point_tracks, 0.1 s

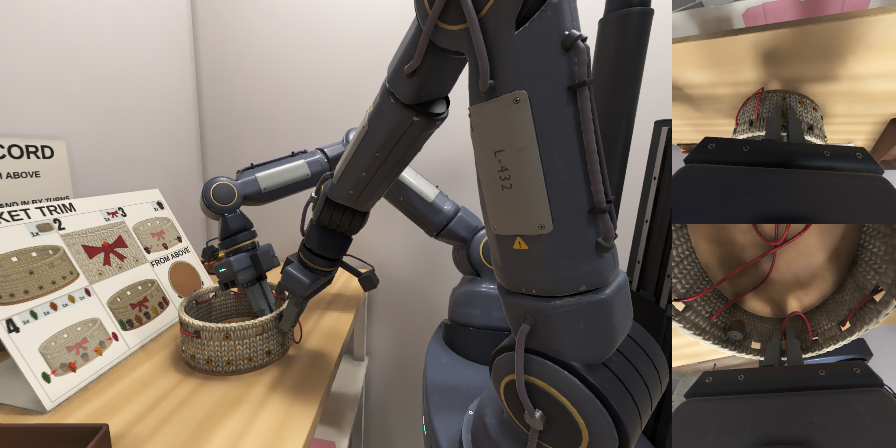R -118 163 590, 38 93 0, 43 -18 89, 7. L -79 166 572, -39 85 35, -43 17 -89, 7. Base. Camera 347, 1 -98 -20
0: (242.4, 252.3, 0.590)
1: (263.4, 318.5, 0.578)
2: (272.6, 312.1, 0.602)
10: (314.5, 263.5, 0.529)
11: (284.3, 323.6, 0.560)
12: (292.9, 316.9, 0.584)
base: (0.000, 0.000, 0.000)

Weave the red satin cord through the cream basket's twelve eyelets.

0: (242.5, 252.3, 0.590)
1: (261.9, 319.7, 0.574)
2: (274.5, 310.9, 0.606)
10: (314.2, 263.6, 0.529)
11: (285.2, 322.9, 0.563)
12: (291.6, 317.8, 0.581)
